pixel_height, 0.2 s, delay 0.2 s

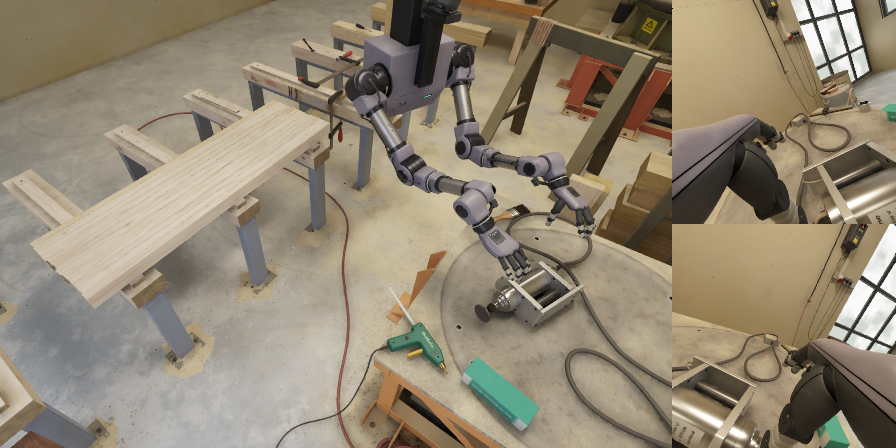R 532 917 708, 39 91 -12, 47 -31 -83, 96, tips 15 -12 123, 26 105 124, 5 106 125, -16 106 122, -40 102 103. L 761 916 846, 1 90 -43, -52 37 77, 96, tips 15 12 123, 26 -105 124, 5 -106 125, -16 -106 122, -40 -102 103. Base. Camera 1153, 0 73 69, 100 0 0

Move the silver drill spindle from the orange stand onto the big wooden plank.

R504270192t500500500 L559236193 B500500500
